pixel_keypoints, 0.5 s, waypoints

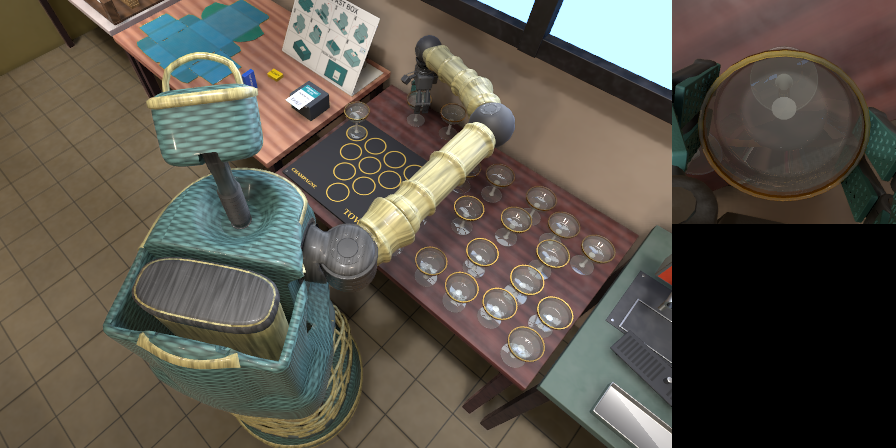R 317 -466 1668, 2 53 85, -4 -85 53, 91. Base. Camera 1279, -3 -53 -85

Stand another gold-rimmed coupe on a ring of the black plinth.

R586273490584326493579299489 B500500500
